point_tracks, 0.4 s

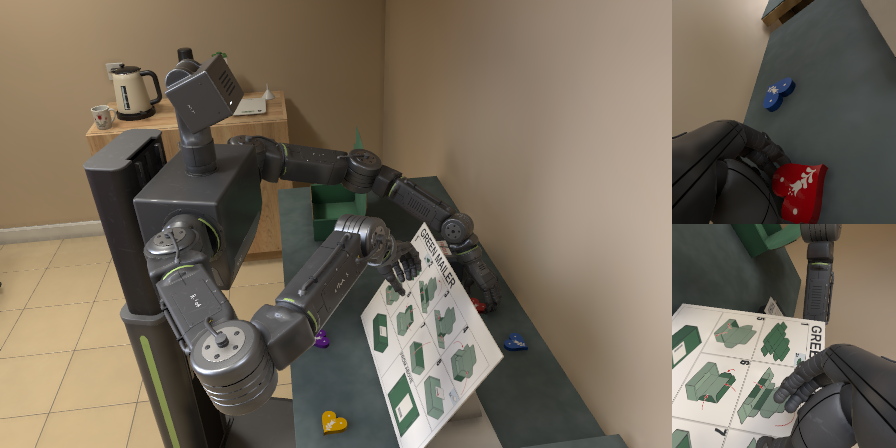R 128 114 1004, 45 80 39, 21 -52 83, 30, tips 13 18 104, 17 60 105, 3 60 105, -10 61 102, -23 62 92. L 362 202 1334, 3 85 53, -62 -40 67, 49, tips 13 -9 104, 18 -72 105, 3 -71 105, -11 -65 102, -23 -67 92. Base. Camera 1662, -3 -85 -53
0: (375.0, 232.7, 0.957)
1: (400.0, 290.3, 0.983)
2: (402.5, 274.5, 1.024)
3: (0.013, 0.018, 0.104)
4: (0.017, 0.060, 0.105)
5: (0.003, 0.060, 0.105)
6: (-0.010, 0.061, 0.102)
7: (-0.023, 0.062, 0.092)
10: (482.0, 264.3, 1.271)
11: (465.7, 295.5, 1.357)
12: (487.4, 309.0, 1.311)
13: (0.013, -0.009, 0.104)
14: (0.018, -0.072, 0.105)
15: (0.003, -0.071, 0.105)
16: (-0.011, -0.065, 0.102)
17: (-0.023, -0.067, 0.092)
base: (0.000, 0.000, 0.000)

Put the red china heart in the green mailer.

0: (375.2, 232.7, 0.957)
1: (400.1, 290.4, 0.983)
2: (402.7, 274.5, 1.025)
3: (0.013, 0.018, 0.105)
10: (483.1, 257.4, 1.260)
11: (468.8, 290.6, 1.342)
12: (486.0, 301.2, 1.305)
13: (0.014, -0.028, 0.101)
14: (0.018, -0.059, 0.104)
15: (0.003, -0.064, 0.104)
16: (-0.011, -0.064, 0.102)
17: (-0.023, -0.066, 0.092)
